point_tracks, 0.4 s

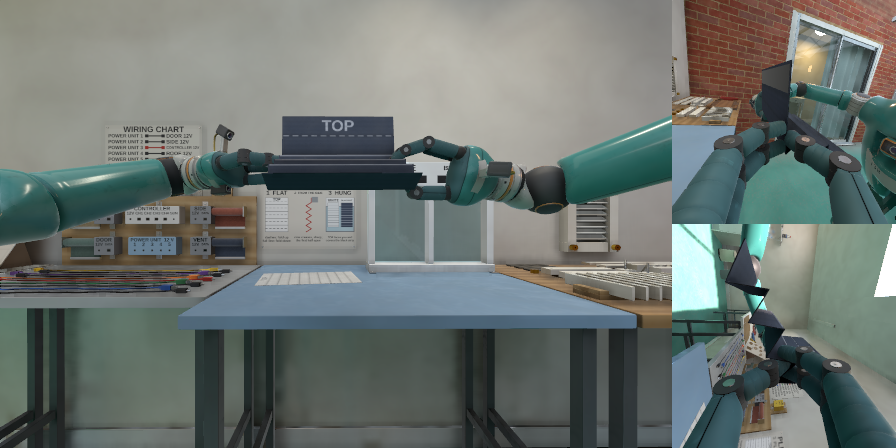R 90 -91 389, -99 -17 -2, 17 -98 -10, 0, tips 0 -2 143, 12 1 144, -12 3 145. L -87 -97 408, 95 -4 -30, -30 -9 -95, 0, tips 0 8 144, 12 -5 145, -12 -4 145. Base. Head 0 0. Camera 981, 0 -100 0
0: (471.2, 176.4, 0.391)
1: (393.1, 169.7, 0.390)
2: (395.6, 156.5, 0.388)
3: (0.000, -0.002, 0.143)
4: (0.012, 0.001, 0.144)
5: (-0.012, 0.003, 0.145)
10: (219.2, 169.8, 0.444)
11: (277.5, 160.5, 0.398)
12: (283.8, 164.4, 0.417)
13: (0.000, 0.008, 0.144)
14: (0.012, -0.005, 0.145)
15: (-0.012, -0.004, 0.145)
base: (0.000, 0.000, 0.000)
head: (-0.001, 0.001)

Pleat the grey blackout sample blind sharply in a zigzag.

0: (466.9, 175.8, 0.390)
1: (388.8, 169.0, 0.389)
2: (391.3, 155.7, 0.386)
3: (0.000, 0.025, 0.123)
4: (0.012, -0.020, 0.132)
5: (-0.012, -0.020, 0.131)
10: (225.9, 172.1, 0.444)
11: (284.7, 160.2, 0.398)
12: (290.7, 165.3, 0.417)
13: (0.000, -0.022, 0.123)
14: (0.012, 0.019, 0.131)
15: (-0.012, 0.020, 0.131)
